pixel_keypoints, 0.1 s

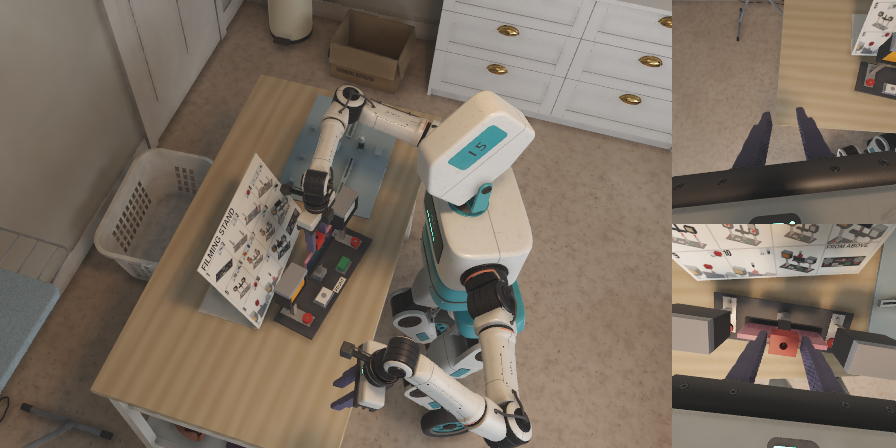R -54 43 1870, -1 56 83, 47 -73 50, 52. L 7 369 1440, -45 47 76, 11 -82 56, 39. Base. Camera 1780, 2 -56 -83

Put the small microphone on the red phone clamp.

R480482496474533496486504496 L529728500 B500500500
